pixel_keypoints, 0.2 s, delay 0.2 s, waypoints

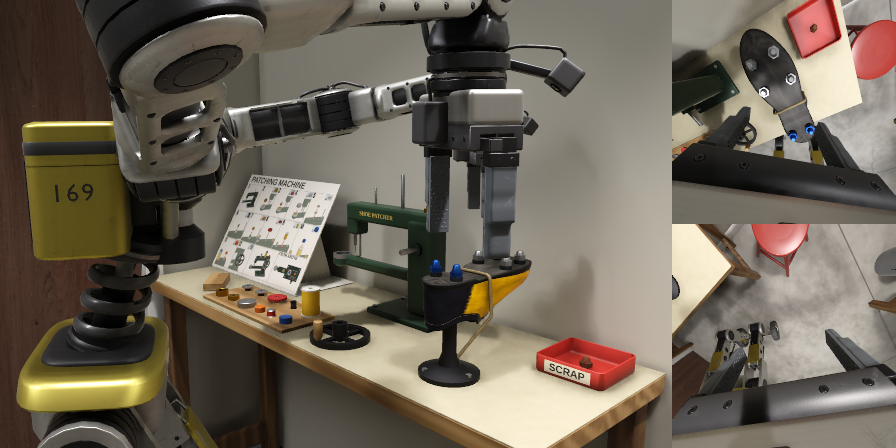R 114 6 544, 1 99 17, 23 16 -96, 110. L 244 -30 1030, 2 99 17, 0 17 -99, 90. Base. Camera 426, -1 -99 -17

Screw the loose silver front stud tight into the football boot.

R630305501 L623348496630462496615450496 B500500500
